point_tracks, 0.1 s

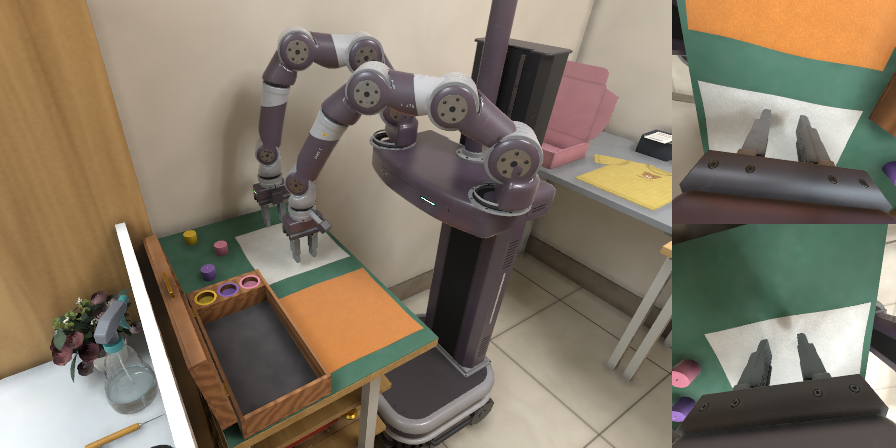R -185 -13 1239, 1 84 55, 87 -28 41, 38. L -84 79 1098, 0 83 55, -86 28 -42, 37. Base. Camera 710, 1 -84 -55
0: (269.9, 183.2, 1.173)
1: (264.7, 221.3, 1.227)
2: (282.5, 216.0, 1.251)
10: (301.5, 214.7, 1.032)
11: (293.9, 256.1, 1.086)
12: (313.1, 249.4, 1.110)
base: (0.000, 0.000, 0.000)

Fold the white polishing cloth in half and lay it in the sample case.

0: (270.1, 185.9, 1.179)
1: (264.7, 223.5, 1.233)
2: (282.4, 218.3, 1.257)
10: (301.5, 217.8, 1.038)
11: (293.7, 258.7, 1.093)
12: (312.8, 252.1, 1.117)
